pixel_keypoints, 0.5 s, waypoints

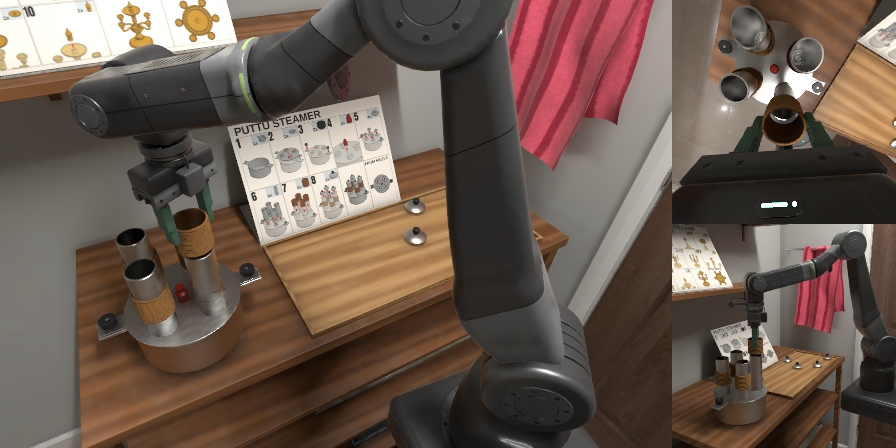R -227 1 646, 1 78 63, 55 -53 65, 57. Base. Camera 703, -1 -78 -63

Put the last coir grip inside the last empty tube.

R345449560347556562377523546 B500500500
